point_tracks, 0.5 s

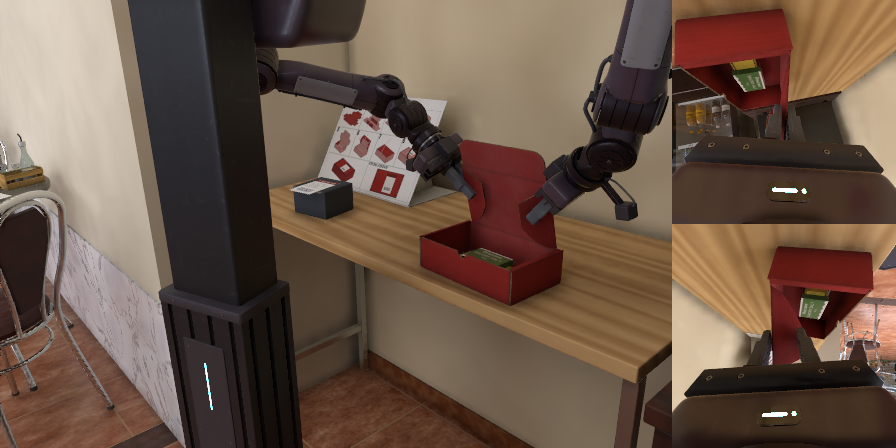R 365 -23 1009, -19 45 87, -78 47 -41, 36. L 276 -67 1156, 59 75 -29, 79 -47 40, 6. Base. Camera 481, -6 -94 -33
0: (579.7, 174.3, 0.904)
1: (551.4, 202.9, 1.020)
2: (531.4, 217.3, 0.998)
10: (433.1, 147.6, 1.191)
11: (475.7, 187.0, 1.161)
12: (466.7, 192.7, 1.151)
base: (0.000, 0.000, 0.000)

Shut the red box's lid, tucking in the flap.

0: (588.1, 122.2, 0.866)
1: (571.4, 169.7, 0.970)
2: (550.2, 183.7, 0.948)
10: (432.5, 149.4, 1.191)
11: (473.9, 189.6, 1.161)
12: (467.1, 193.9, 1.153)
